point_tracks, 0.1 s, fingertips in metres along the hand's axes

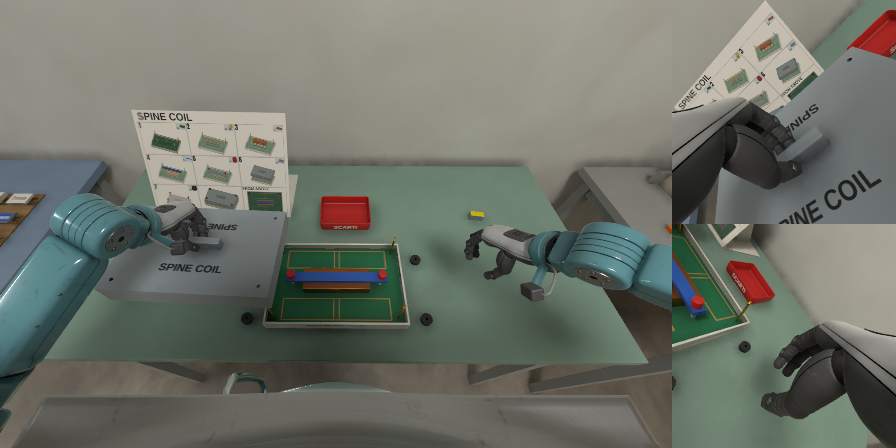R 305 84 566, 1 60 80, -33 -75 57, 34, tips 15 22 125, 24 71 125, 7 71 125. L -296 36 573, 0 60 80, -1 80 -60, 12, tips 15 -33 124, 25 -60 126, 7 -61 125. Base. Head 0 53. Camera 667, 0 -60 -80
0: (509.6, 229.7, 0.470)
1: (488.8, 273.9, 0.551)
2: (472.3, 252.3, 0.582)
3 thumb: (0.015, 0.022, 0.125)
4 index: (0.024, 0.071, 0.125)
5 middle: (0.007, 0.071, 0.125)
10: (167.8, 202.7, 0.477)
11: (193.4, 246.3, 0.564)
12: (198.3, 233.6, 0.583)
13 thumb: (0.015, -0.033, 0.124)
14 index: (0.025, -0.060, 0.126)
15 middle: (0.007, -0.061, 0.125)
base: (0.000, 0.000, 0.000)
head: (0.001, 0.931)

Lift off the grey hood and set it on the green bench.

0: (509.8, 229.8, 0.470)
1: (489.1, 274.1, 0.551)
2: (472.4, 252.2, 0.582)
3 thumb: (0.015, 0.021, 0.125)
10: (147.3, 205.9, 0.489)
11: (176.1, 245.8, 0.579)
12: (179.5, 237.9, 0.591)
13 thumb: (0.018, -0.058, 0.114)
14 index: (0.021, -0.045, 0.120)
15 middle: (0.005, -0.050, 0.120)
